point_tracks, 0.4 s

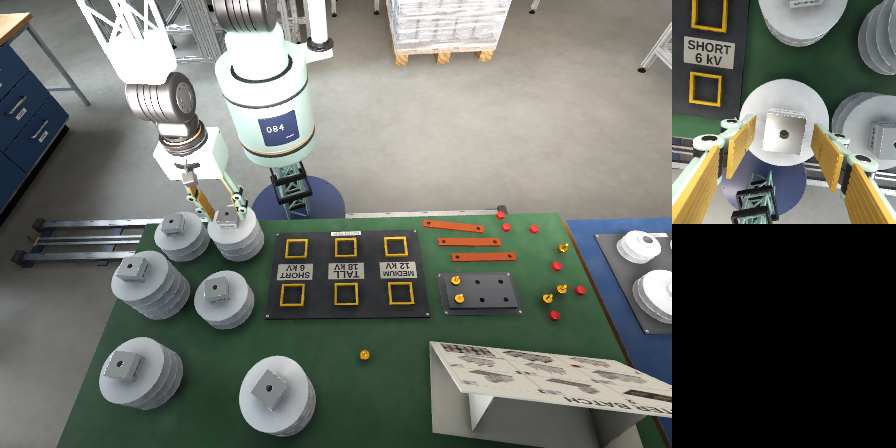R -289 -34 876, 6 57 82, -100 3 5, 74. Base. Camera 852, -6 -57 -82
0: (207.1, 179.0, 0.777)
1: (241.8, 209.6, 0.873)
2: (206.5, 210.6, 0.878)
base: (0.000, 0.000, 0.000)

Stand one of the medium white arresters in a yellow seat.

0: (209.9, 183.3, 0.792)
1: (243.7, 213.2, 0.887)
2: (209.0, 214.1, 0.892)
